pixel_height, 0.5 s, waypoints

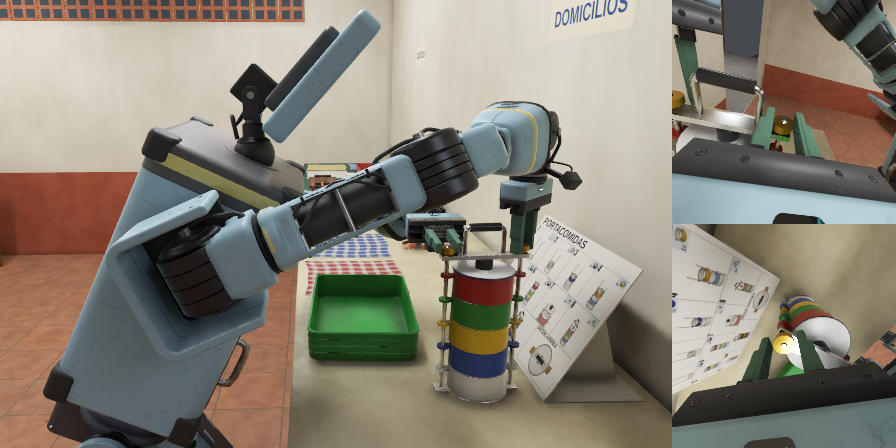R 343 284 937, 0 100 0, -70 0 -72, 35. L 205 285 931, 7 9 -99, -100 0 -7, 27. Base. Camera 580, 0 25 97, 100 0 0

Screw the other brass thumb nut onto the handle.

R521243296500394500500 L447245295500500500491 B500500500
